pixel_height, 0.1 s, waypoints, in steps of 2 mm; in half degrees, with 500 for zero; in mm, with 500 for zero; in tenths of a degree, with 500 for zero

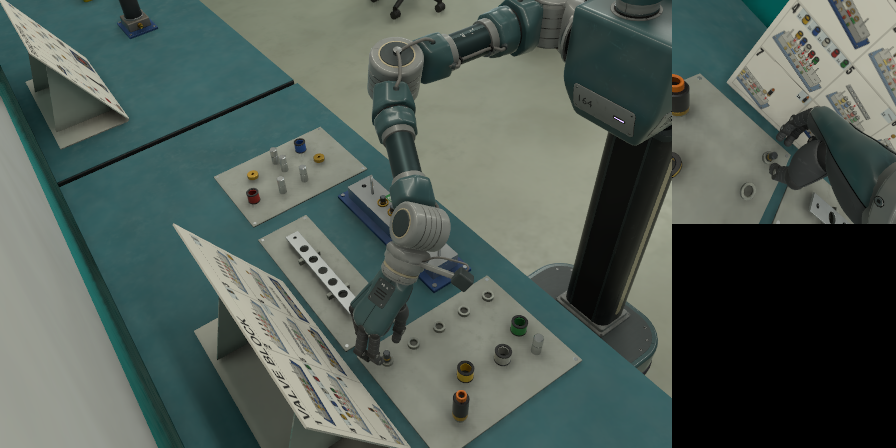R -10 881 572, 1 100 0, -74 1 -68, 33, tips 15 23 124, 24 71 126, 7 71 126, -10 40 66, -21 39 59. Base. Camera 1733, -8 71 70, 99 11 0

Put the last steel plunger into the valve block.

R385344427500500500499t500499500r500501498l500500500 B499499500
